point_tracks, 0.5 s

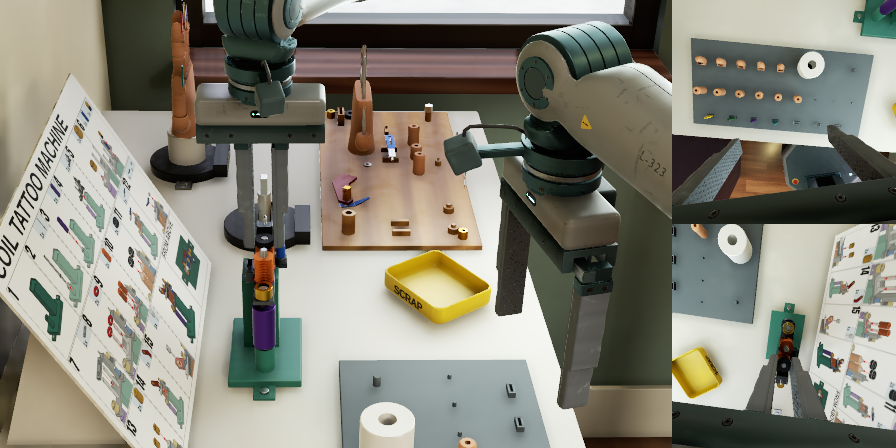R -77 10 1203, -1 86 50, -100 0 -3, 19. L 180 107 992, -1 86 50, -26 -49 83, 128. Base. Camera 767, 1 -86 -50
0: (260.5, 131.4, 1.143)
1: (281.5, 232.4, 1.204)
2: (244.7, 232.6, 1.203)
10: (553.3, 227.0, 0.932)
11: (506.5, 298.3, 1.054)
12: (574.8, 395.4, 0.930)
base: (0.000, 0.000, 0.000)

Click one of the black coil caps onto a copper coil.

0: (259.8, 128.5, 1.144)
1: (285.5, 229.5, 1.205)
2: (239.4, 229.7, 1.204)
10: (552.9, 227.4, 0.932)
11: (506.2, 298.6, 1.054)
12: (574.5, 395.8, 0.931)
